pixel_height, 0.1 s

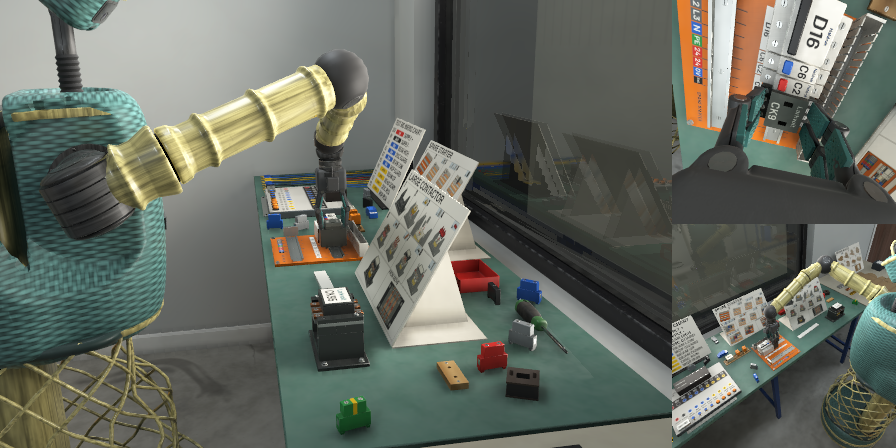R -26 474 1737, 0 100 0, 99 0 14, 57. Base. Camera 565, -1 27 96, 100 3 0

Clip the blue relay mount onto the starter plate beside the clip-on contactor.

R331217097
